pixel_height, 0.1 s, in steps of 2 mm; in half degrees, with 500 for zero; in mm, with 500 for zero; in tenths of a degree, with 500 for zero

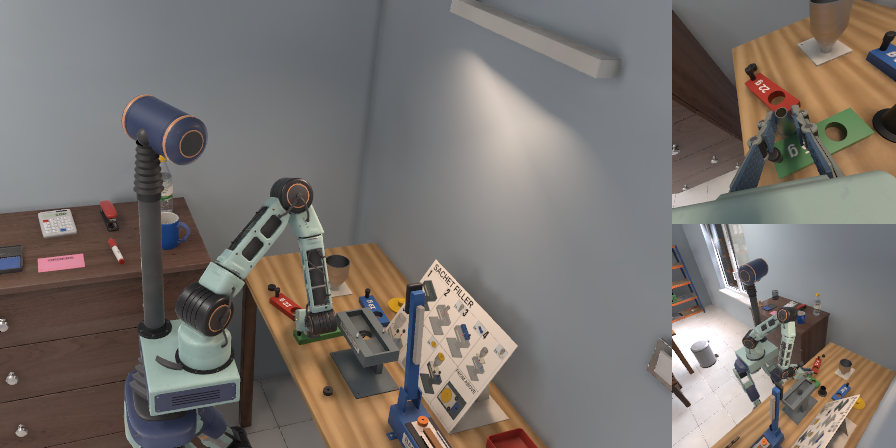R 20 1272 1699, -17 57 80, 98 0 20, 28. Base. Camera 2099, 4 48 88, 100 -9 0

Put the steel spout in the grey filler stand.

R303310426497498498486 B500500500
